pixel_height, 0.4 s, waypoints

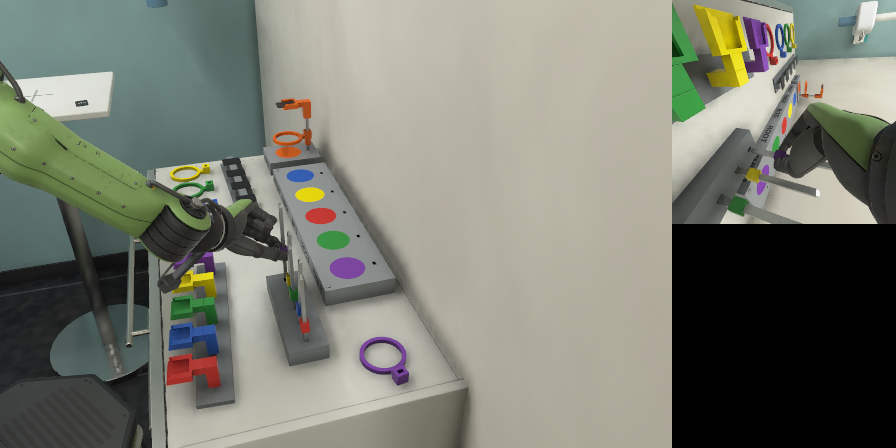R -90 512 720, 76 62 21, -27 0 96, 2, tips 15 33 124, 16 58 126, 6 44 64, -10 42 56. Base. Camera 602, 0 54 84, 100 0 0

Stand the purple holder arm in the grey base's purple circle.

R279246095501499500498t501511497i502491497m500501498r500500500 B500500500
